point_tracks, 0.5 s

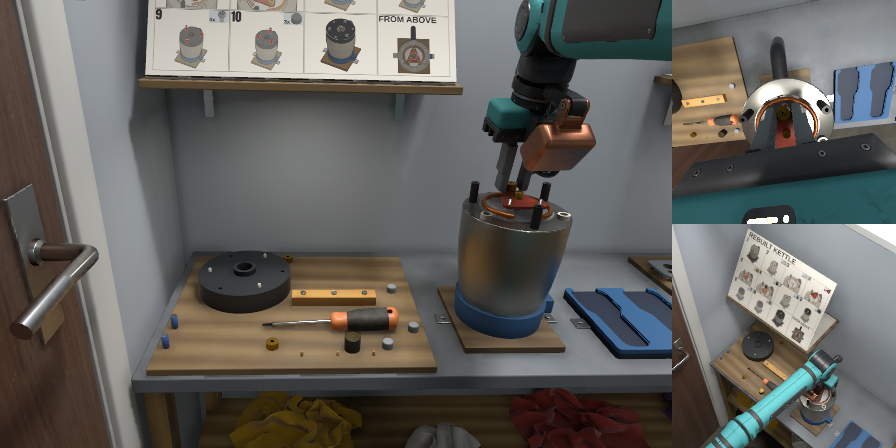R 263 -63 719, -5 83 56, 99 -3 13, 23. Base. Camera 451, 3 -91 -41
0: (533.5, 102.6, 0.652)
1: (497.8, 180.8, 0.716)
2: (524.7, 180.3, 0.722)
base: (0.000, 0.000, 0.000)

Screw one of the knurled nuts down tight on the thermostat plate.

0: (542.0, 101.7, 0.660)
1: (506.7, 183.9, 0.704)
2: (516.8, 177.0, 0.735)
